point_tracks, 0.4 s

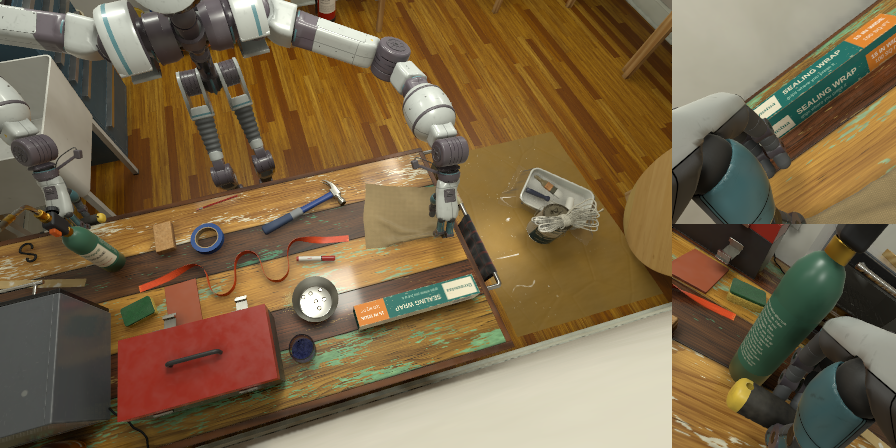R -836 -12 1196, 0 49 87, 19 86 -48, 24, tips 22 34 153, 30 80 155, 6 78 154. L 331 -5 1199, 0 46 89, -17 -87 46, 50, tips 21 -23 153, 30 -93 154, 6 -93 155. Base. Camera 1192, 0 -44 -90
0: (58.4, 199.7, 1.091)
1: (83.6, 213.7, 1.207)
2: (81.7, 225.1, 1.185)
3: (0.022, 0.034, 0.153)
4: (0.030, 0.080, 0.155)
5: (0.006, 0.078, 0.154)
10: (444.4, 203.0, 1.093)
11: (431.6, 212.4, 1.215)
12: (437.7, 230.9, 1.183)
13: (0.021, -0.023, 0.153)
14: (0.030, -0.093, 0.154)
15: (0.006, -0.093, 0.155)
base: (0.000, 0.000, 0.000)

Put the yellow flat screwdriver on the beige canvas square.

0: (58.4, 199.5, 1.091)
1: (83.3, 215.5, 1.203)
2: (82.1, 223.0, 1.189)
3: (0.024, 0.057, 0.146)
4: (0.030, 0.064, 0.150)
5: (0.006, 0.070, 0.151)
10: (444.4, 202.9, 1.093)
11: (431.7, 212.3, 1.215)
12: (437.8, 230.8, 1.183)
13: (0.021, -0.022, 0.153)
14: (0.029, -0.093, 0.154)
15: (0.006, -0.093, 0.154)
base: (-0.001, 0.003, -0.001)
